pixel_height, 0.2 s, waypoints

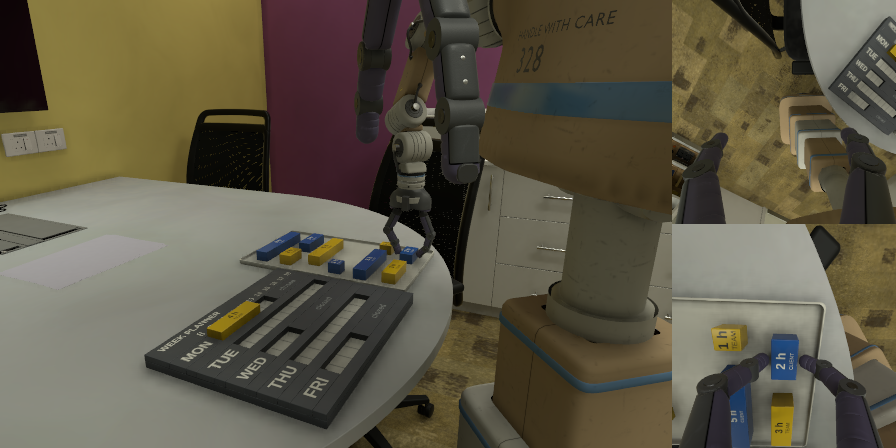R 163 368 982, 0 100 -1, 90 -1 -44, 34, tips 0 -25 146, 0 25 147. L 39 29 273, 0 100 0, -21 0 98, 126, tips 0 75 146, 0 -74 147. Base. Camera 399, 0 30 96, 100 1 0

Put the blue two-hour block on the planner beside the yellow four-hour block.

R408249030500500500492t500505500i500495500 L401133369500500500500 B500500500
